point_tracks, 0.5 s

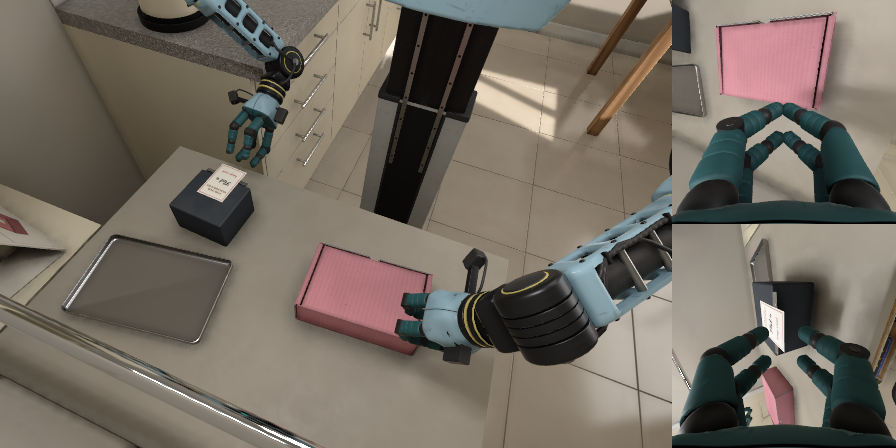R -198 -149 799, -39 92 -10, 15 17 97, 30, tips 19 -23 131, 19 23 131, -19 23 131, -19 -23 131. L 114 146 542, -35 28 90, 89 40 22, 0, tips 18 5 131, 19 -8 131, -19 -7 131, -19 6 131. Base. Camera 666, 5 -58 -81
0: (264.9, 103.7, 0.811)
1: (237.6, 149.2, 0.775)
2: (246.6, 157.3, 0.824)
3: (0.019, -0.023, 0.131)
4: (0.019, 0.023, 0.131)
5: (-0.019, 0.023, 0.131)
6: (-0.019, -0.023, 0.131)
10: (468.7, 319.7, 0.434)
11: (419.1, 325.8, 0.544)
12: (407.5, 321.1, 0.540)
13: (0.018, 0.005, 0.131)
14: (0.019, -0.008, 0.131)
15: (-0.019, -0.007, 0.131)
16: (-0.019, 0.006, 0.131)
base: (0.000, 0.000, 0.000)

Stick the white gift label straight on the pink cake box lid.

0: (255.8, 115.2, 0.807)
1: (229.7, 163.0, 0.779)
2: (235.9, 167.7, 0.810)
3: (0.019, -0.013, 0.131)
4: (0.019, 0.013, 0.131)
5: (-0.019, 0.014, 0.131)
6: (-0.019, -0.012, 0.131)
10: (469.1, 320.1, 0.434)
11: (419.4, 326.2, 0.543)
12: (407.6, 321.4, 0.539)
13: (0.018, 0.003, 0.130)
14: (0.019, -0.003, 0.129)
15: (-0.019, -0.003, 0.129)
16: (-0.019, 0.002, 0.129)
